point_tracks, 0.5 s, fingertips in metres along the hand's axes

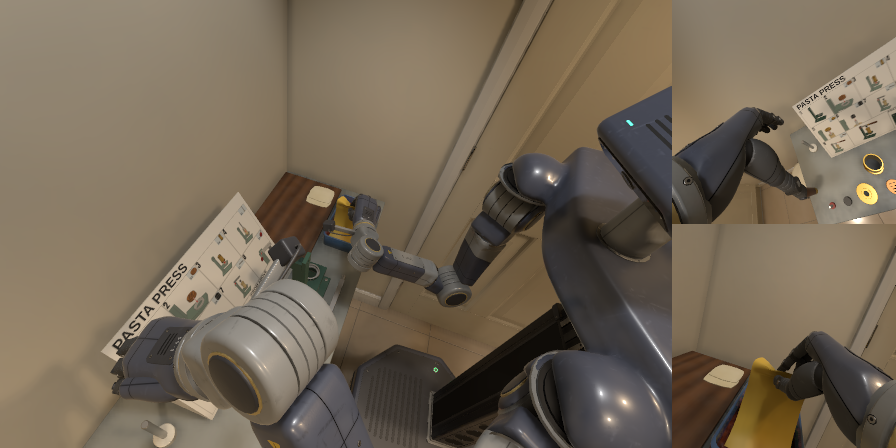R 50 -51 952, -25 -6 97, 39 -92 5, 0, tips 16 37 124, 16 53 125, 7 44 68, -10 42 60, -21 41 54. L -172 174 378, -13 66 74, 96 27 -8, 96, tips 15 12 123, 21 -106 124, 4 -106 125, -13 -107 122, -28 -104 102. Base. Camera 1603, 12 -66 -74
0: (365.0, 206.7, 0.836)
1: (350.2, 209.4, 0.952)
2: (352.8, 203.3, 0.953)
3 thumb: (0.016, 0.037, 0.124)
4 index: (0.016, 0.053, 0.125)
5 middle: (0.007, 0.044, 0.068)
6 ring: (-0.010, 0.042, 0.060)
7 little: (-0.021, 0.041, 0.054)
10: (164.9, 325.9, 0.289)
11: (237.4, 382.4, 0.374)
12: (148.8, 352.4, 0.383)
13 thumb: (0.015, 0.012, 0.123)
14 index: (0.021, -0.106, 0.124)
15 middle: (0.004, -0.106, 0.125)
16 ring: (-0.013, -0.107, 0.122)
17 little: (-0.028, -0.104, 0.102)
base: (0.000, 0.000, 0.000)

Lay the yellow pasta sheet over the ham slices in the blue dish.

0: (373.4, 193.5, 0.933)
1: (354.4, 206.9, 1.037)
2: (356.8, 202.1, 1.045)
3 thumb: (0.015, 0.041, 0.123)
4 index: (0.017, 0.050, 0.124)
5 middle: (0.007, 0.044, 0.067)
7 little: (-0.021, 0.041, 0.055)
10: (164.8, 325.9, 0.289)
11: (237.3, 382.3, 0.374)
12: (148.8, 352.4, 0.383)
